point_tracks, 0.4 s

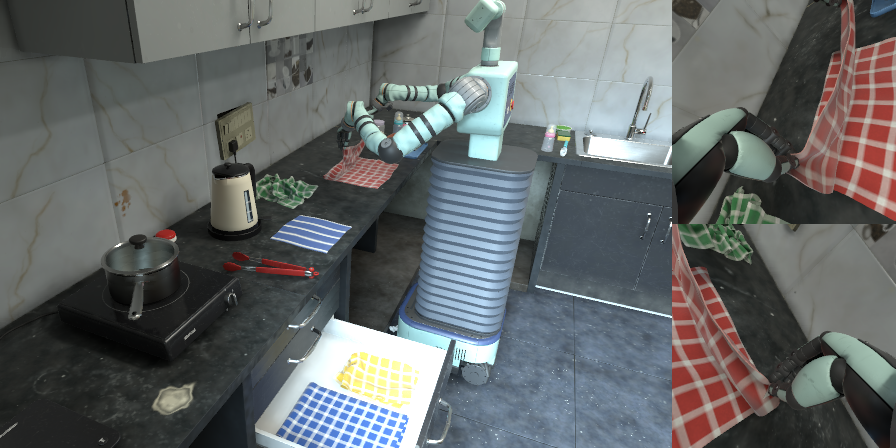R 136 -434 2273, -3 89 45, -100 -1 -4, 0, tips 13 36 103, 18 46 105, 4 45 104. L 32 -316 2035, -2 89 45, 52 40 -76, 0, tips 14 -39 103, 18 -45 106, 5 -42 103. Base. Camera 1597, 2 -89 -45
0: (365.6, 103.9, 2.219)
1: (366.3, 129.8, 2.273)
2: (362.0, 129.7, 2.272)
3: (0.013, 0.036, 0.103)
4: (0.018, 0.046, 0.105)
5: (0.004, 0.045, 0.104)
10: (343.6, 118.6, 1.980)
11: (344.0, 147.7, 2.027)
12: (341.4, 146.4, 2.042)
13: (0.014, -0.039, 0.103)
14: (0.018, -0.045, 0.106)
15: (0.005, -0.042, 0.103)
base: (0.000, 0.000, 0.000)

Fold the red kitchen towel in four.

0: (373.7, 111.7, 2.219)
1: (374.4, 137.4, 2.273)
2: (370.1, 137.4, 2.272)
3: (0.017, 0.062, 0.089)
4: (0.017, 0.027, 0.096)
5: (0.004, 0.038, 0.101)
10: (353.3, 127.4, 1.979)
11: (353.6, 156.4, 2.026)
12: (350.9, 155.0, 2.041)
13: (0.015, -0.049, 0.099)
14: (0.017, -0.034, 0.101)
15: (0.004, -0.041, 0.103)
